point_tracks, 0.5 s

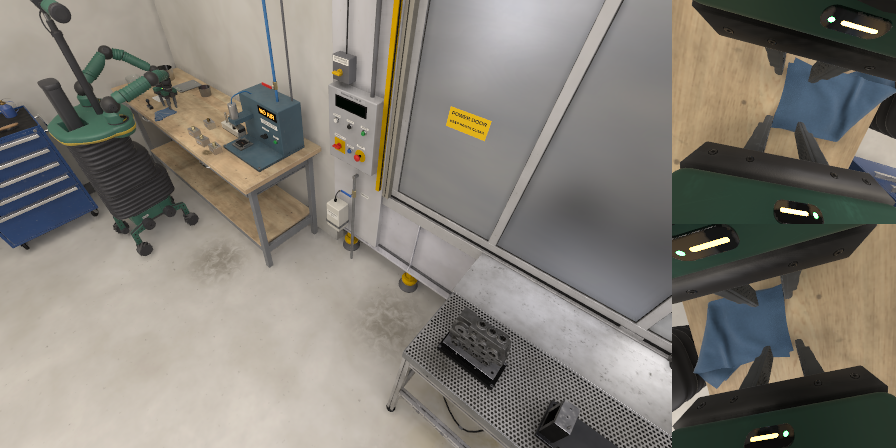R -1324 -951 2730, -9 68 73, 62 -53 57, 40. L -1395 -991 2768, 5 76 65, -62 54 -57, 40. Base. Camera 1442, -1 -69 -72
0: (168.1, 91.9, 2.642)
1: (168.8, 107.3, 2.713)
2: (175.4, 104.8, 2.747)
10: (160.1, 88.0, 2.690)
11: (162.5, 104.0, 2.751)
12: (169.1, 101.6, 2.785)
base: (0.000, 0.000, 0.000)

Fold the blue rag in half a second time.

0: (168.1, 91.8, 2.643)
1: (168.8, 107.3, 2.714)
2: (175.4, 104.8, 2.748)
10: (160.1, 88.0, 2.691)
11: (162.5, 104.0, 2.753)
12: (169.1, 101.6, 2.787)
